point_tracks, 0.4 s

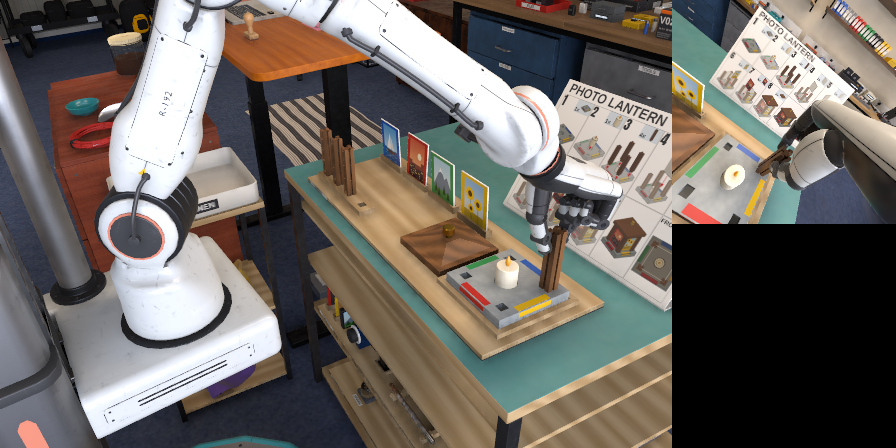R 363 24 932, 12 81 57, 85 -38 36, 11, tips 23 43 177, 25 87 179, 10 64 89, -14 61 80, -31 59 72. Base. Camera 688, -7 -84 -54
0: (563.4, 174.8, 0.863)
1: (548.7, 241.0, 0.926)
2: (562.0, 233.7, 0.937)
3: (0.023, 0.043, 0.177)
4: (0.025, 0.087, 0.179)
5: (0.010, 0.064, 0.089)
6: (-0.014, 0.061, 0.080)
7: (-0.031, 0.059, 0.072)
base: (0.000, 0.000, 0.000)

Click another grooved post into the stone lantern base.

0: (543.0, 135.6, 0.863)
1: (528.1, 205.7, 0.924)
2: (545.2, 197.4, 0.938)
3: (0.022, 0.038, 0.177)
4: (0.022, 0.095, 0.178)
5: (0.009, 0.061, 0.101)
6: (-0.014, 0.058, 0.088)
7: (-0.030, 0.056, 0.079)
